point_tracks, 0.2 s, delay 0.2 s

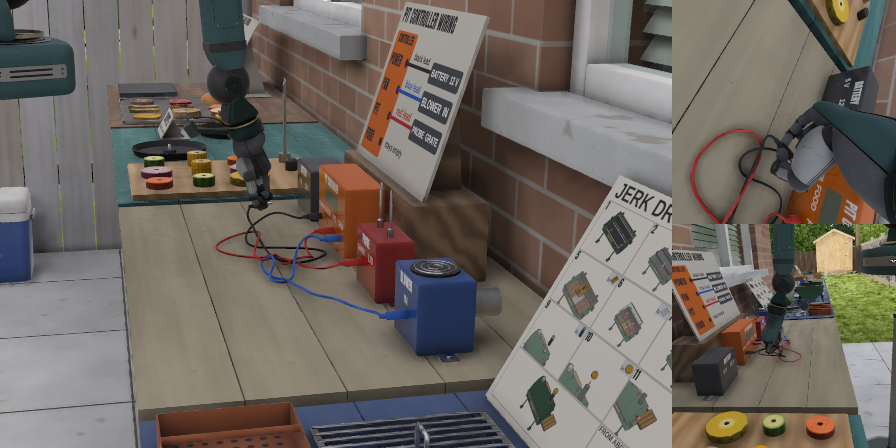R -136 -25 1825, 20 95 -25, 22 20 95, 1, tips 17 35 105, 19 56 107, 7 45 62. Base. Camera 514, 1 -96 -26
0: (247.7, 147.5, 1.855)
1: (258.1, 207.8, 1.815)
2: (261.4, 210.3, 1.835)
3: (0.017, 0.035, 0.105)
4: (0.019, 0.056, 0.107)
5: (0.007, 0.045, 0.062)
base: (0.000, 0.000, 0.000)

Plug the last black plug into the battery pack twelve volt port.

0: (251.4, 143.4, 1.931)
1: (267.9, 199.7, 1.891)
2: (268.0, 202.8, 1.911)
3: (0.019, 0.048, 0.098)
4: (0.021, 0.044, 0.099)
5: (0.007, 0.045, 0.063)
